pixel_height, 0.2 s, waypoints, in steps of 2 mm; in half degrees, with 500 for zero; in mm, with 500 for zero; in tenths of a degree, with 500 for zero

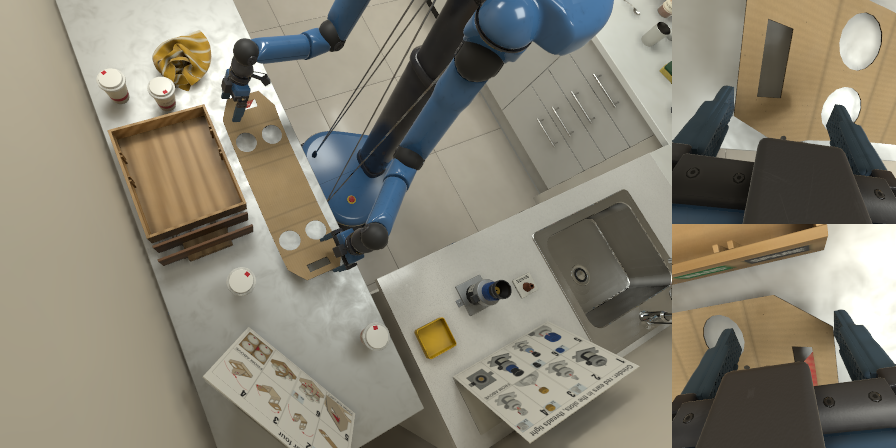R -130 1190 758, -23 94 -25, -42 13 90, 94. L 218 1184 262, -36 93 -3, -43 -14 89, 94. Base. Camera 2145, 18 94 29, 98 -19 0

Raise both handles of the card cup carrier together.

R231102498486500494500 L331246502511499514500 B500500500
